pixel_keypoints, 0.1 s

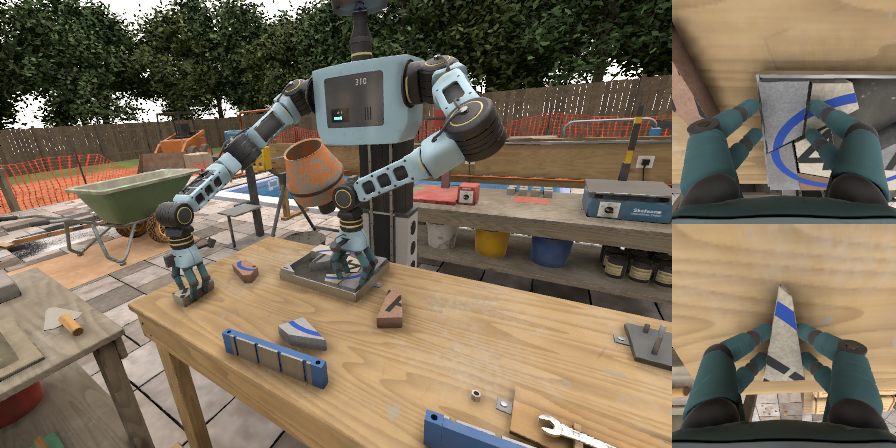R -402 184 859, 7 94 33, 80 15 -58, 20, tips 19 -18 129, 19 19 130, -19 26 131, -19 -26 131. L 49 137 820, 7 94 33, -83 -13 55, 51, tips 18 33 131, 19 -34 131, -19 -33 131, -19 33 131. Base. Camera 458, -7 -94 -33

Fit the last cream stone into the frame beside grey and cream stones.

R348538500356593495361597505t500526486i500460474m500454472r500546472 L515512500505569503529578497t500501500i500501500m500500500r500500500 B500500500
